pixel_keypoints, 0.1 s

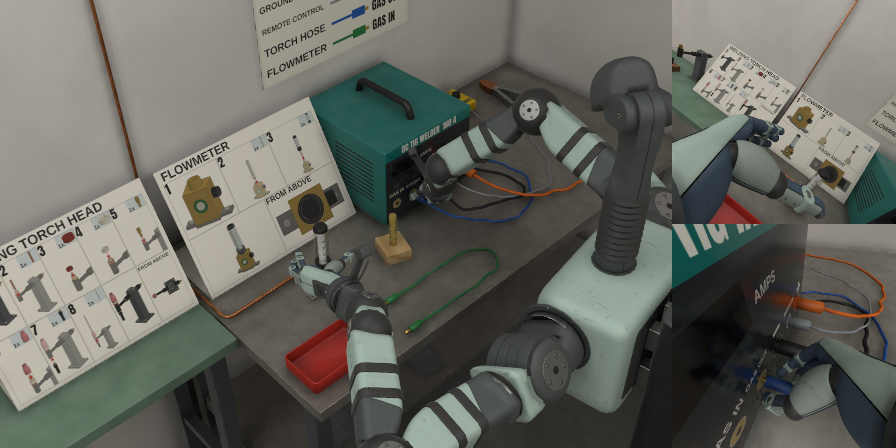R 195 -65 2012, -55 32 77, 77 -16 62, 14, tips 12 21 104, 13 58 106, 6 36 62, -8 34 55. L -20 56 1526, 16 -45 88, 98 -6 -21, 81, tips 13 10 103, 18 -89 104, 3 -89 105, -11 -90 102. Base. Camera 1322, -6 -76 -65

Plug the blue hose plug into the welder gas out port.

R617433500579460501587458499t500500500i500500500m500501500r500500500 L475598500516544500461548500 B500500500
